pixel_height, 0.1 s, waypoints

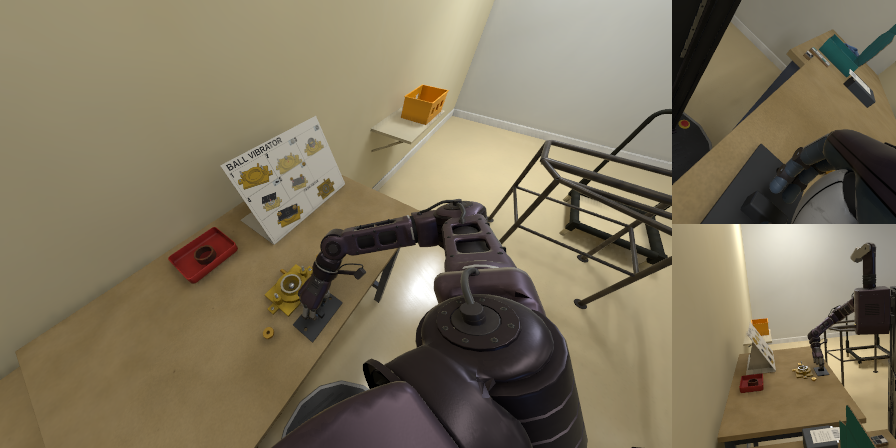R -49 603 227, 0 100 0, -60 0 -80, 23, tips 13 22 104, 20 58 105, 5 58 105, -8 34 55, -18 33 50. Base. Head -34 49. Camera 639, 0 75 66, 100 0 0

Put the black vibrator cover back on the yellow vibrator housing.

R318310021501501500499t500499500i500500500m500501500r500500500l500500500 B500500500 E501500
